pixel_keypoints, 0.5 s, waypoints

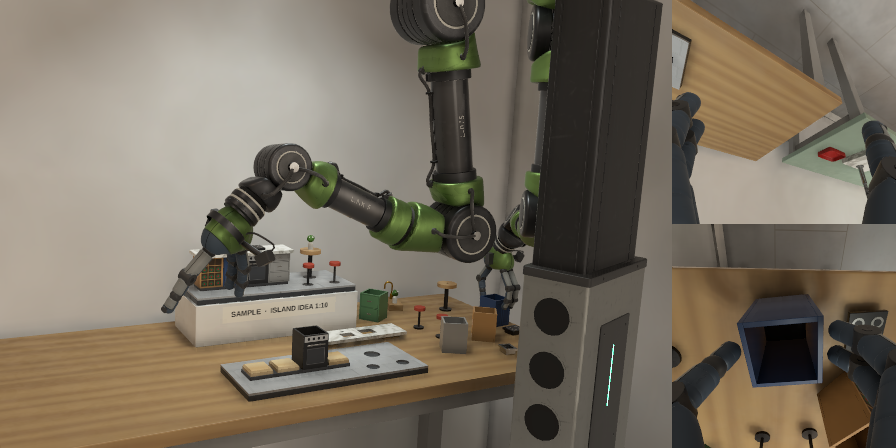R 434 205 1977, -5 98 17, 56 17 -81, 72, tips 0 -45 146, 12 44 146, -12 44 147. L -206 110 1140, -38 85 37, -54 12 -83, 126, tips 0 75 145, 12 -74 147, -12 -74 147. Base. Camera 580, 4 -99 -17

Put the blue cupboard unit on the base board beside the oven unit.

R661545500649606493665614507t500528495i500478498m500478498 L394507500 B500500500
